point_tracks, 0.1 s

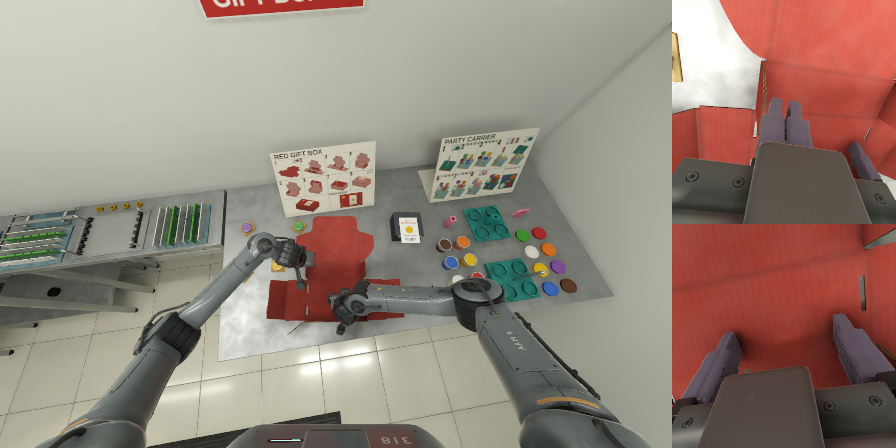R 31 285 888, 0 10 99, 100 0 0, 93. L -103 151 858, 19 30 94, 98 -9 -17, 6. Base. Head 0 66. Camera 1805, 0 -41 -91
0: (344.1, 302.2, 0.769)
1: (328.6, 294.8, 0.888)
2: (357.0, 294.7, 0.888)
10: (297.0, 257.6, 0.746)
11: (311.3, 262.2, 0.856)
12: (304.7, 262.6, 0.860)
base: (0.000, 0.000, 0.000)
head: (-0.001, 1.151)

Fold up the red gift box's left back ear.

0: (344.0, 302.8, 0.778)
1: (328.6, 295.4, 0.897)
2: (357.0, 295.2, 0.897)
10: (297.7, 257.0, 0.777)
11: (312.8, 264.7, 0.883)
12: (297.8, 265.3, 0.889)
